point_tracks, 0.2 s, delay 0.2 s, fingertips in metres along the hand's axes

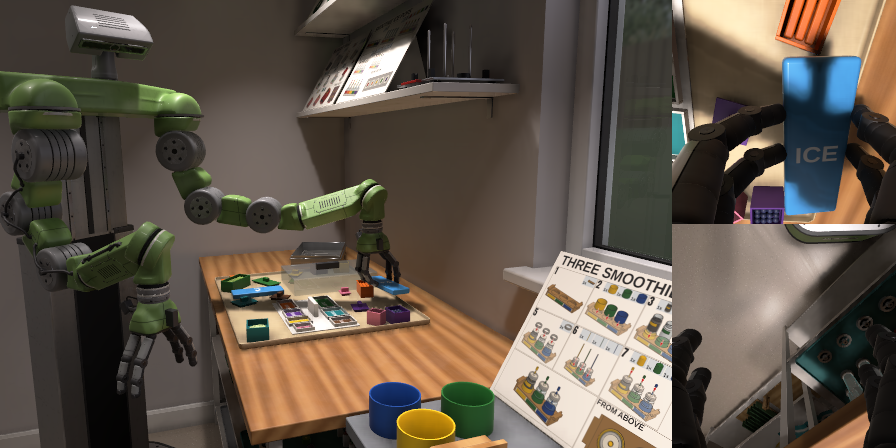R -346 291 1011, 1 99 16, 46 -15 88, 126, tips 18 -74 147, 18 74 147, -18 74 147, -18 -74 147. L 112 168 1505, 5 98 18, 91 -12 40, 50, tips 18 60 147, 18 -6 144, -18 -4 143, -18 63 147. Base. Camera 480, -1 -99 -16
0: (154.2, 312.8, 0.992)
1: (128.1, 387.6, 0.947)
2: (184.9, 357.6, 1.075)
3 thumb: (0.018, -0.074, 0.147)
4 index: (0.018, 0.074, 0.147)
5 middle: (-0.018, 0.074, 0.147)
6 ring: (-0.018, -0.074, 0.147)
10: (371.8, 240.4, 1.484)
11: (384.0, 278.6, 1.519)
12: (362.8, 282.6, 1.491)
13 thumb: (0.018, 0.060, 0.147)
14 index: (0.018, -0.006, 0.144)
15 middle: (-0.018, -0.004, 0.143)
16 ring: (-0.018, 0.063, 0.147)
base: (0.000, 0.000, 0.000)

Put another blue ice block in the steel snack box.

0: (153.9, 312.6, 0.992)
1: (127.9, 387.4, 0.947)
2: (184.7, 357.4, 1.075)
10: (362.6, 225.3, 1.562)
11: (370.9, 261.6, 1.603)
12: (357.8, 265.6, 1.569)
13 thumb: (0.017, 0.035, 0.148)
14 index: (0.018, 0.013, 0.133)
15 middle: (-0.018, 0.013, 0.132)
16 ring: (-0.018, 0.053, 0.149)
